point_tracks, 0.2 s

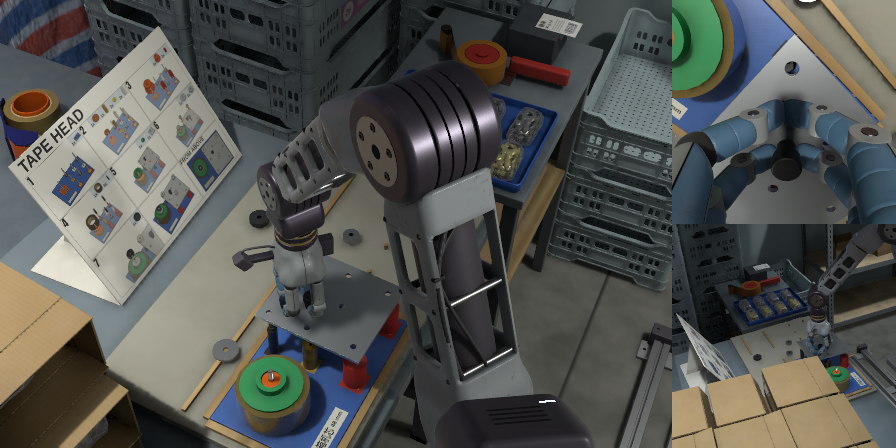R -55 120 1321, 0 69 72, -30 -69 66, 0, tips 19 -4 144, 18 5 144, -18 14 146, -18 -12 146. Base. Camera 1169, 0 -69 -72
0: (295.9, 249.8, 1.234)
1: (300.1, 307.9, 1.314)
2: (296.5, 297.9, 1.327)
3: (0.019, -0.004, 0.144)
4: (0.018, 0.005, 0.144)
5: (-0.018, 0.014, 0.146)
6: (-0.018, -0.012, 0.146)
base: (0.000, 0.000, 0.000)

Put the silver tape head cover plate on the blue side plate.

0: (296.1, 250.3, 1.235)
1: (300.9, 308.3, 1.315)
2: (297.2, 298.3, 1.328)
3: (0.019, 0.015, 0.132)
4: (0.018, -0.023, 0.126)
5: (-0.018, -0.017, 0.127)
6: (-0.018, 0.020, 0.126)
